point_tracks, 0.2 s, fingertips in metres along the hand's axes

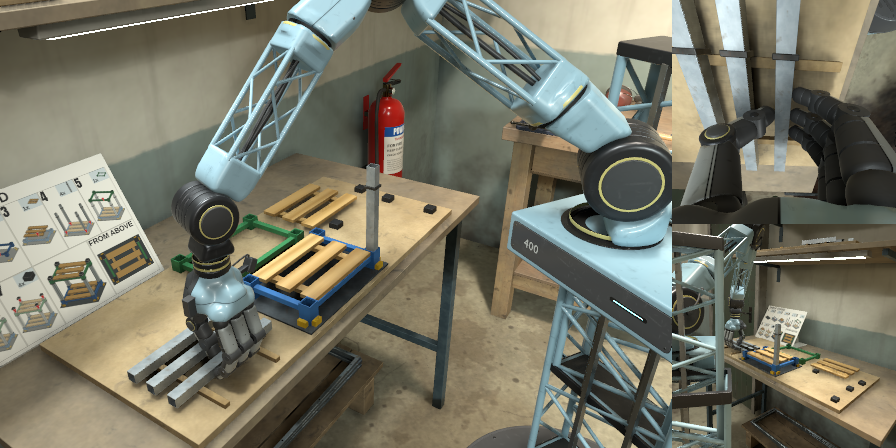R -197 228 994, 1 89 46, 83 25 -50, 18, tips 0 -24 176, 30 19 178, 0 17 178, -30 18 178. Base. Camera 718, -2 -88 -47
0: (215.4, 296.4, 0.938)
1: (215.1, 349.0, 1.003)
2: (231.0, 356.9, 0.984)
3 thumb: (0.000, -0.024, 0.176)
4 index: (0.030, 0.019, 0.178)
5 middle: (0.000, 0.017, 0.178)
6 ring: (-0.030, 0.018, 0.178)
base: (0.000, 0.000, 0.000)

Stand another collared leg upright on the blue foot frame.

0: (215.4, 296.4, 0.938)
1: (218.8, 350.8, 0.999)
2: (227.1, 355.0, 0.989)
3 thumb: (0.000, 0.002, 0.166)
4 index: (0.030, 0.007, 0.174)
5 middle: (0.000, 0.008, 0.174)
6 ring: (-0.030, 0.006, 0.174)
